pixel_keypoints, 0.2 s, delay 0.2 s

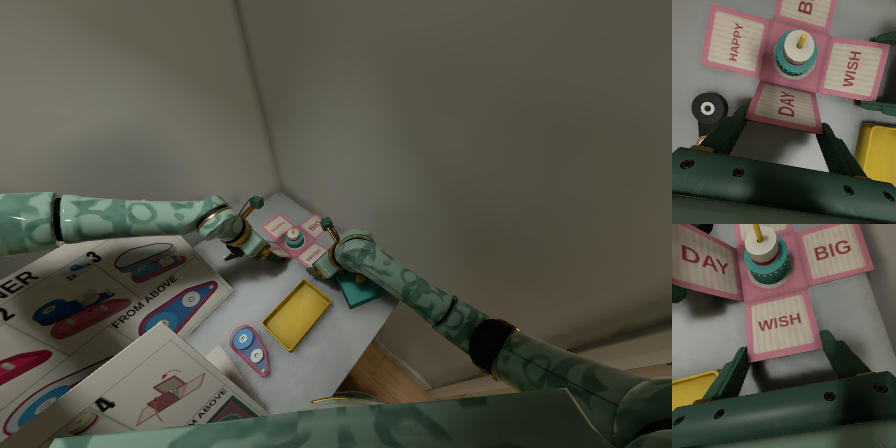R -40 105 660, -41 24 88, 67 -57 47, 84. L -195 71 638, 23 40 89, 73 52 -43, 83. Base. Camera 597, 0 -64 -77

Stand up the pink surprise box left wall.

R502541488472565493495533487 L404513501440552504420522498 B500500500
